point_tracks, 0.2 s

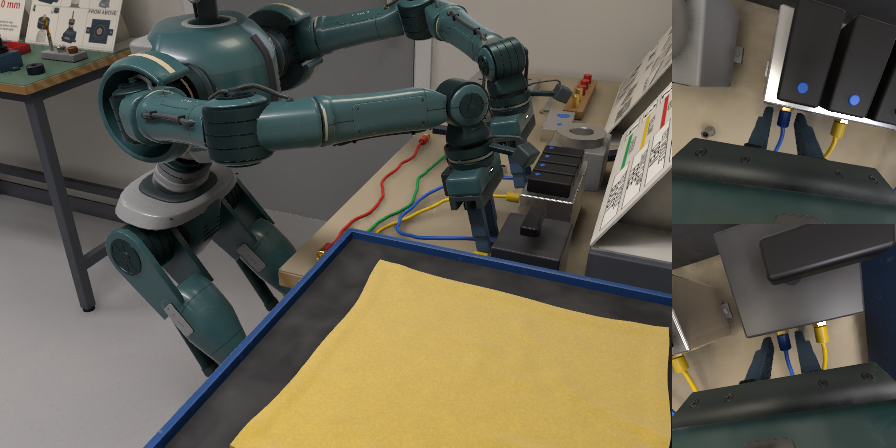R 223 21 972, 26 89 37, -45 45 -77, 31. L 326 -83 1152, 27 89 37, -44 45 -78, 31. Base. Camera 547, -4 -87 -48
0: (471.5, 161.9, 0.928)
1: (491.1, 229.4, 0.991)
2: (481.7, 245.4, 0.952)
10: (510.1, 109.9, 1.108)
11: (518.4, 181.2, 1.133)
12: (524.8, 169.8, 1.172)
base: (0.000, 0.000, 0.000)

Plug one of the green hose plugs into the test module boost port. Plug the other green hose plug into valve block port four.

0: (472.1, 155.7, 0.924)
1: (492.0, 224.2, 0.987)
2: (481.7, 239.9, 0.948)
10: (510.1, 104.8, 1.104)
11: (518.9, 176.4, 1.129)
12: (524.5, 164.9, 1.168)
